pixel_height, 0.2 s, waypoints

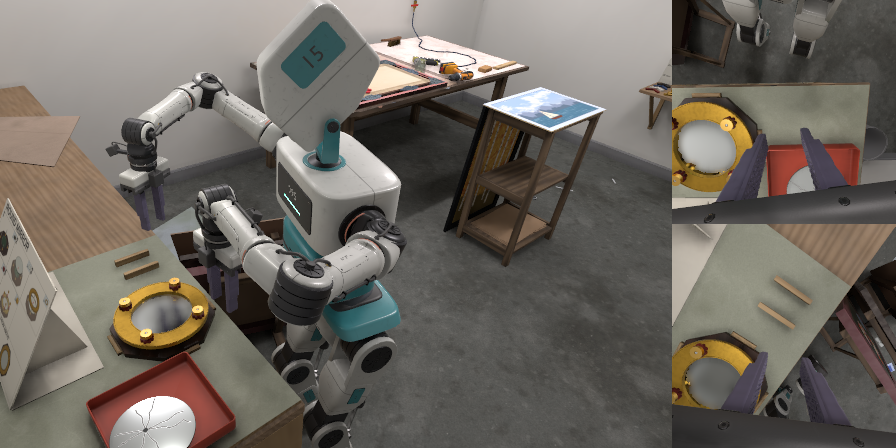R -442 769 1087, 0 100 0, 41 0 91, 45. L -196 770 798, -1 100 0, 74 1 -67, 46. Base. Camera 969, 4 56 82, 100 -7 0

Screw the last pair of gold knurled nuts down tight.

R152219200500500500500 L223298200500500499500 B500500500
